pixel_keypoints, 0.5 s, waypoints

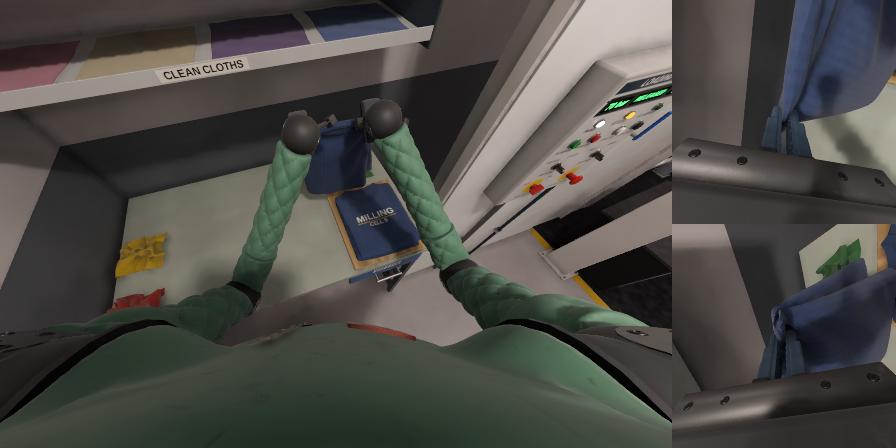R 90 -333 736, -12 -38 92, 17 90 40, 7. L -106 -283 704, -13 -38 92, 17 90 40, 8. Base. Head 0 58. Camera 1664, 0 -52 -85

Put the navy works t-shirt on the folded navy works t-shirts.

R565320582557318570558326565 L502339578503344561501335567 B500500500 E500499
